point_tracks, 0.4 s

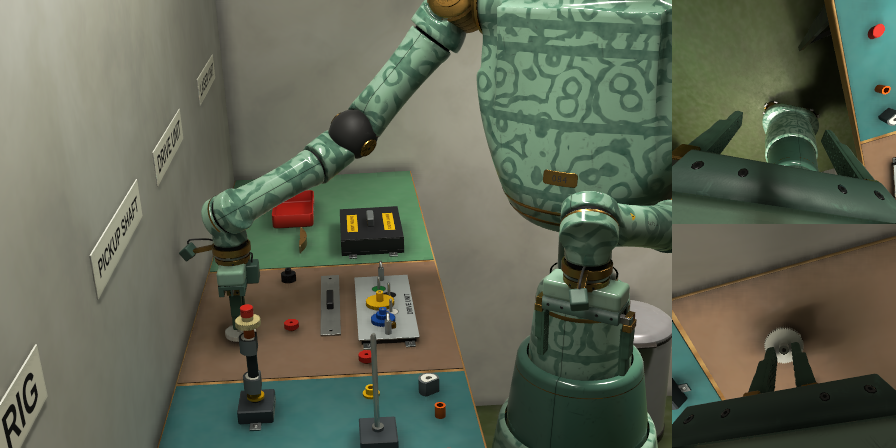R -179 176 1633, 6 93 37, 0 -37 93, 22. L 360 192 1291, 6 92 38, -82 -17 54, 110. Base. Camera 808, -6 -92 -38
0: (231.8, 258.8, 1.589)
1: (237.2, 323.3, 1.614)
2: (239.4, 312.7, 1.652)
10: (585.1, 280.3, 1.246)
11: (538.9, 343.3, 1.326)
12: (625.4, 365.6, 1.256)
base: (0.000, 0.000, 0.000)

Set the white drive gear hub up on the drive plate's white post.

0: (232.5, 265.7, 1.594)
1: (237.7, 329.6, 1.620)
2: (239.9, 319.3, 1.657)
10: (585.1, 280.3, 1.246)
11: (538.9, 343.2, 1.326)
12: (625.4, 365.6, 1.256)
